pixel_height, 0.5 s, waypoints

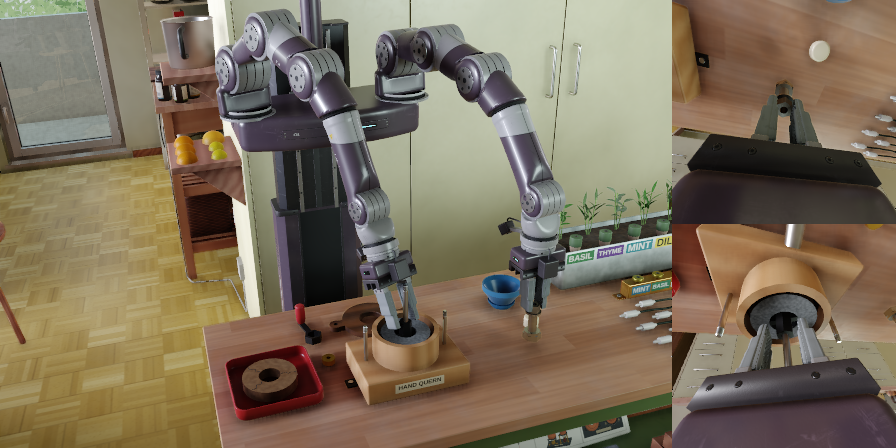R 93 684 1065, 25 91 -32, 80 0 60, 38. L 361 698 1125, 0 100 1, 95 -1 32, 21. Base. Camera 807, -2 41 91, 100 5 0

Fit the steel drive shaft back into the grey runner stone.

R396304146500500500500 L486277182501486500479 B500501500
